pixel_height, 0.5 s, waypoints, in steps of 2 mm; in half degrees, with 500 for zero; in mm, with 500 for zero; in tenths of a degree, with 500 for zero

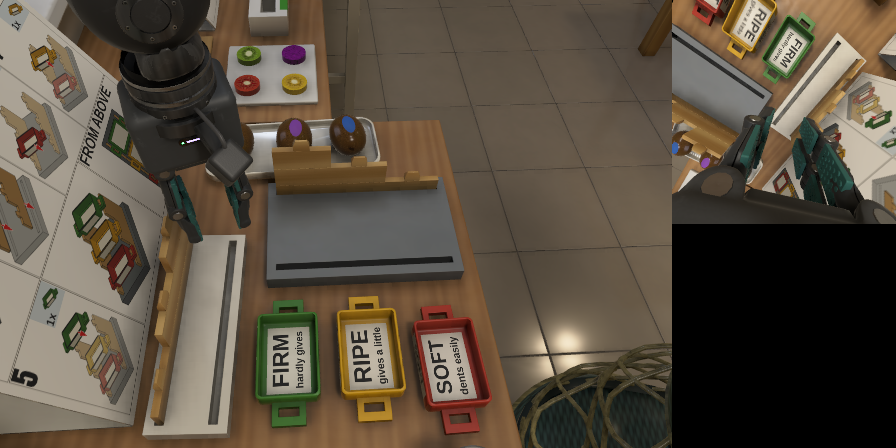R -115 400 304, 1 100 1, -93 1 -38, 35. Base. Camera 1339, 1 82 58, 100 -2 0

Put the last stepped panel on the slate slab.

R143253466500541501500 B500500500
